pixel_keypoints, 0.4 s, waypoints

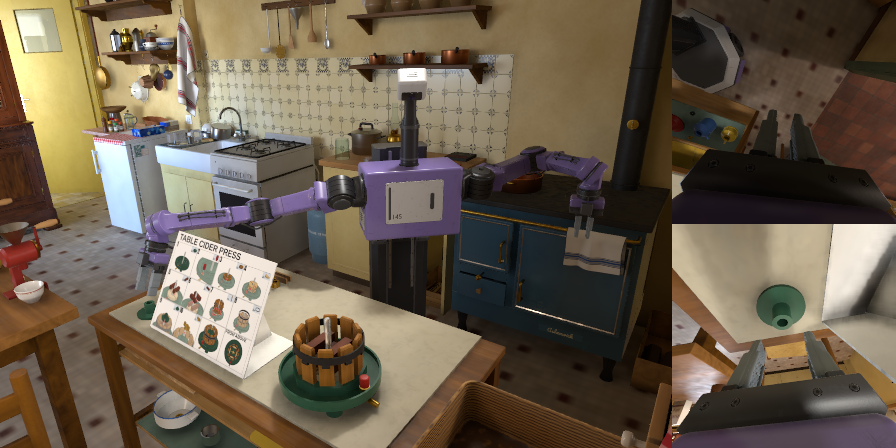R -593 204 1511, -23 97 1, 78 19 -59, 56. L 803 30 1575, 4 93 36, 91 12 -41, 22. Base. Camera 794, -4 -94 -35

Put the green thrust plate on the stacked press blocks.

R322561511 L749460500
